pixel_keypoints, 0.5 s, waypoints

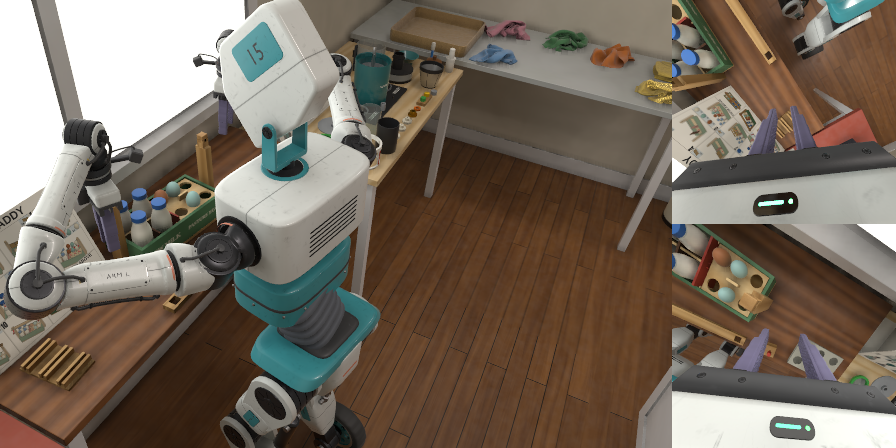R -332 -300 1778, -15 75 64, 13 -63 77, 56. L -482 35 1257, -7 77 64, 61 54 -58, 26. Base. Camera 1184, 6 -77 -64

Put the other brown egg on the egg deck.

R426344596420400595432385590 L264456500279532500271514500 B500500500
